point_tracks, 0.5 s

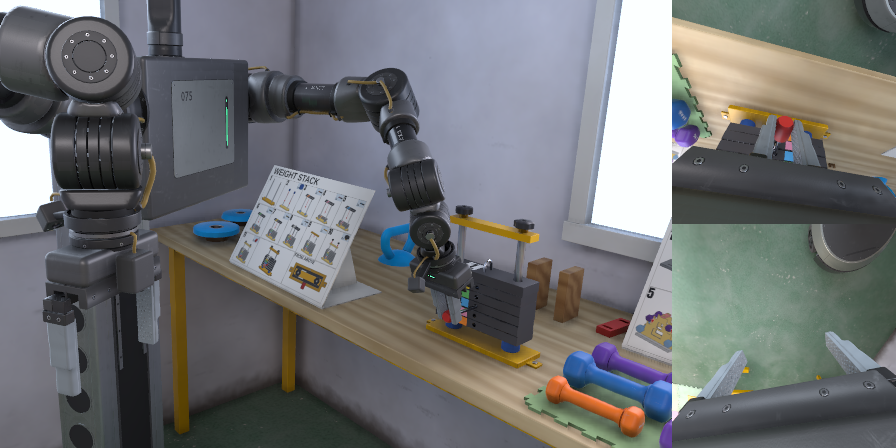R -229 133 632, -3 97 25, 34 -22 91, 110. L 218 173 1189, 25 84 47, -65 -21 73, 22. Base. Camera 1308, 3 -97 -25
0: (103.9, 240.5, 0.602)
1: (63.8, 382.7, 0.572)
2: (149.7, 329.2, 0.691)
10: (437.5, 262.3, 1.132)
11: (439.8, 309.7, 1.204)
12: (457.0, 316.7, 1.174)
base: (0.000, 0.000, 0.000)

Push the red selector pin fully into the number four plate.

0: (104.1, 240.2, 0.602)
1: (64.0, 382.4, 0.572)
2: (149.8, 329.0, 0.691)
10: (442.0, 261.5, 1.141)
11: (448.7, 310.2, 1.205)
12: (457.1, 313.5, 1.191)
